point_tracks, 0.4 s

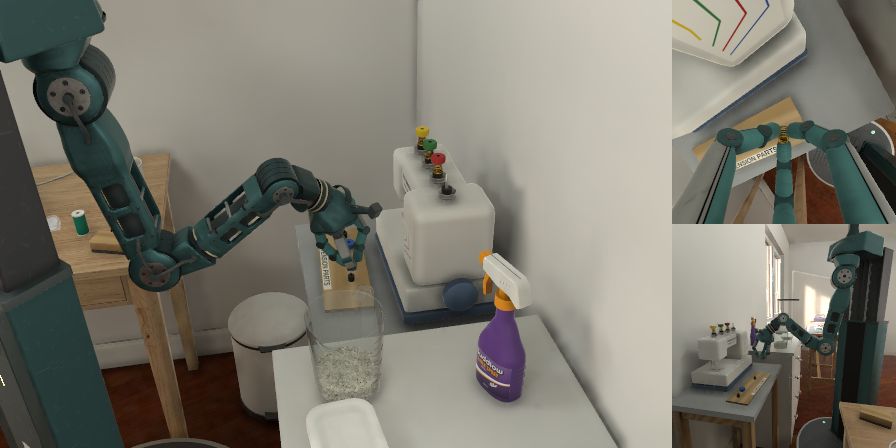R 28 68 1382, 32 77 55, -77 55 -32, 11, tips 0 -14 152, 11 6 152, -13 8 152. Base. Camera 909, -5 -84 -53
0: (329.7, 209.5, 1.316)
1: (356.0, 254.0, 1.387)
2: (343.4, 263.3, 1.377)
3: (0.000, -0.014, 0.152)
4: (0.011, 0.006, 0.152)
5: (-0.013, 0.008, 0.152)
base: (0.000, 0.000, 0.000)

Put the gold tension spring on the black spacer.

0: (326.6, 169.0, 1.259)
1: (360.0, 214.8, 1.327)
2: (352.7, 222.1, 1.320)
3: (0.000, -0.009, 0.150)
4: (0.005, 0.002, 0.149)
5: (-0.009, 0.005, 0.150)
